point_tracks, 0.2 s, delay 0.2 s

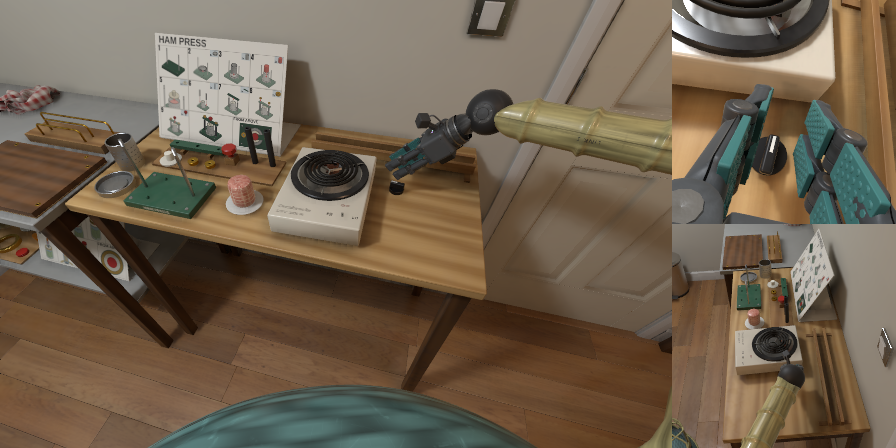R 158 -150 786, -64 31 70, 37 -68 64, 29. Camera 1400, 0 -68 -73
0: (439.6, 139.5, 0.702)
1: (395.5, 169.0, 0.770)
2: (400.2, 158.1, 0.802)

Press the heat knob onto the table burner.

0: (435.9, 152.6, 0.728)
1: (393.6, 180.0, 0.796)
2: (398.2, 168.9, 0.828)
